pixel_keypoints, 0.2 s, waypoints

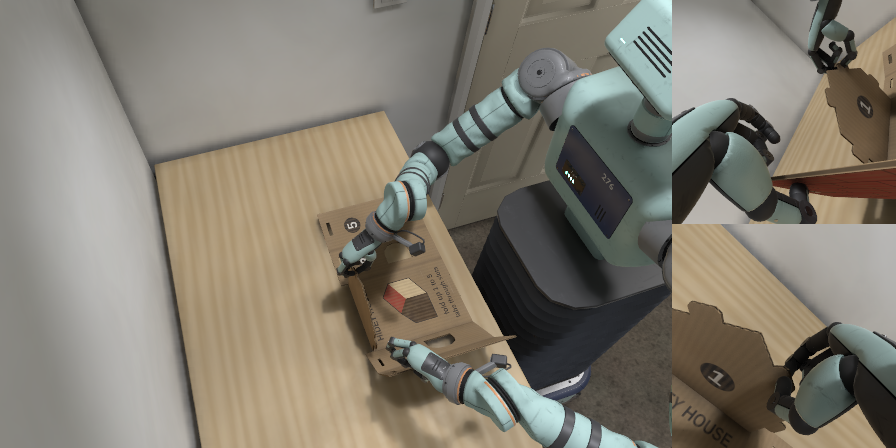R 43 102 1090, 3 64 77, -96 24 -16, 0, tips 15 37 87, 16 49 90, 5 38 53. L 120 247 953, -38 30 87, 75 65 10, 29, tips 13 -11 91, 13 -68 91, 5 -36 62. Base. Camera 1080, -1 -56 -83

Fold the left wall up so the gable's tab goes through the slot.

R519522506524572506515576506t504511494i503486492m500500500 L591627519559646517543622512t500500500i500500500m500500500 B500500500
